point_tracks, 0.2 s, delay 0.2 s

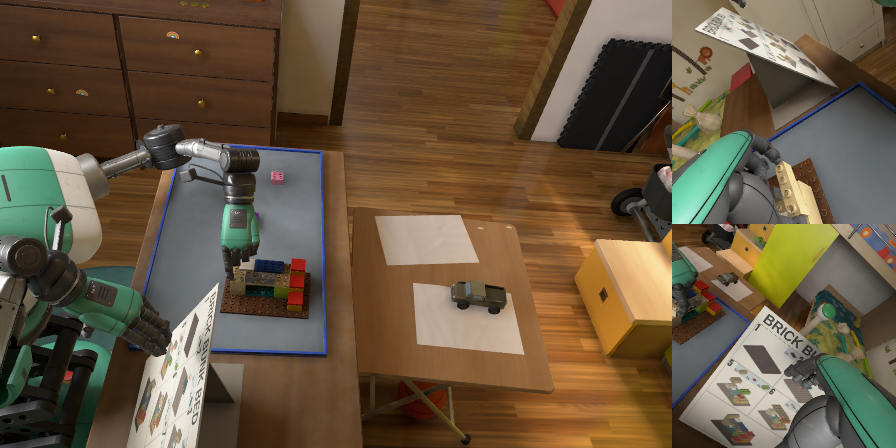R -329 171 893, -12 70 71, 99 6 10, 96, tips 15 -12 123, 21 106 124, 4 106 125, -13 107 122, -28 104 102. L -223 82 1214, -14 69 71, -12 -72 68, 39, tips 14 -10 124, 15 -83 125, 6 -45 63, -10 -43 56, -22 -42 51. Base. Camera 1821, 11 -70 -71
0: (112.7, 284.8, 0.808)
1: (86.6, 330.8, 0.887)
2: (163.0, 333.9, 0.899)
3: (0.015, -0.012, 0.123)
4: (0.021, 0.106, 0.124)
5: (0.004, 0.106, 0.125)
6: (-0.013, 0.107, 0.122)
7: (-0.028, 0.104, 0.102)
10: (230.6, 222.4, 1.129)
11: (230.1, 250.9, 1.234)
12: (229.9, 272.4, 1.194)
13: (0.014, -0.010, 0.124)
14: (0.015, -0.083, 0.125)
15: (0.006, -0.045, 0.063)
16: (-0.010, -0.043, 0.056)
17: (-0.022, -0.042, 0.051)
base: (0.000, 0.000, 0.000)

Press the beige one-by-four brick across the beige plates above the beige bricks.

0: (112.7, 284.8, 0.808)
1: (86.5, 330.9, 0.887)
2: (162.9, 333.9, 0.899)
10: (235.6, 221.2, 1.143)
11: (236.0, 251.7, 1.244)
12: (233.1, 267.5, 1.213)
13: (0.015, -0.028, 0.122)
14: (0.016, -0.066, 0.123)
